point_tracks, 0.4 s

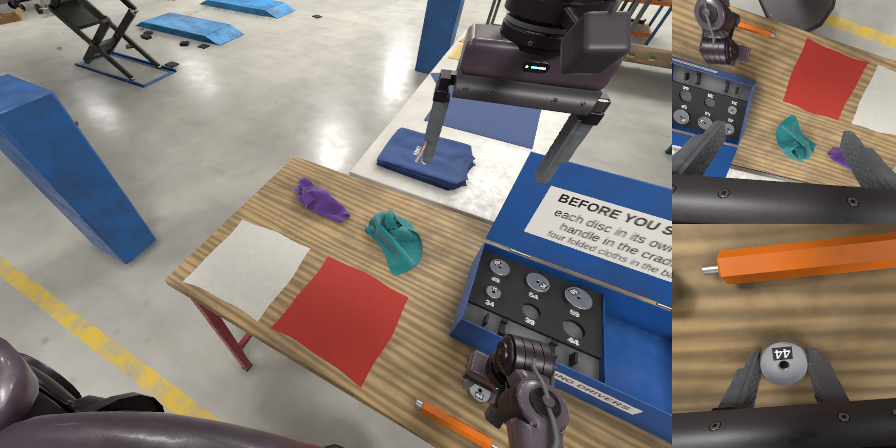R 311 358 664, 0 66 75, -88 -36 32, 43. L 165 -70 338, 0 66 75, -96 -22 19, 110. Base. Head 17 49. Camera 758, 0 -66 -75
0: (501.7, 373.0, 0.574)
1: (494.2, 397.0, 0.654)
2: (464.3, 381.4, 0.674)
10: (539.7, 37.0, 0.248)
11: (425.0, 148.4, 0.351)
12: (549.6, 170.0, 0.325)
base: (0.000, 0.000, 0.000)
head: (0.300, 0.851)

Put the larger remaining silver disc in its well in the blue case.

0: (502.2, 372.7, 0.572)
1: (492.3, 395.5, 0.654)
2: (466.9, 382.4, 0.671)
10: (539.4, 37.2, 0.248)
11: (425.0, 148.4, 0.351)
12: (549.5, 169.9, 0.325)
